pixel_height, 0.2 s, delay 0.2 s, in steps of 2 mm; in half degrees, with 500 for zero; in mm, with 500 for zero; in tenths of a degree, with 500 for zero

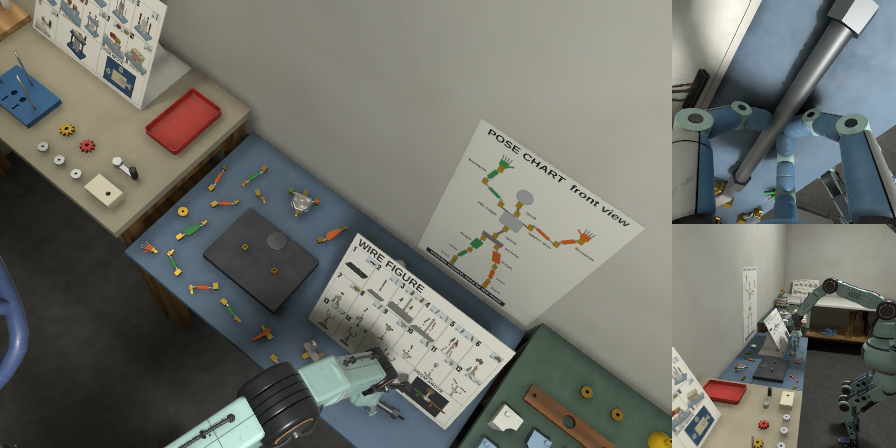R 198 1528 303, 0 100 0, -53 0 -85, 8, tips 0 -20 132, 5 5 132, -6 5 132. Base. Camera 2192, 8 89 44, 100 -9 0

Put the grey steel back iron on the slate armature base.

R359394336500500500492t500514491i484489484m516489484
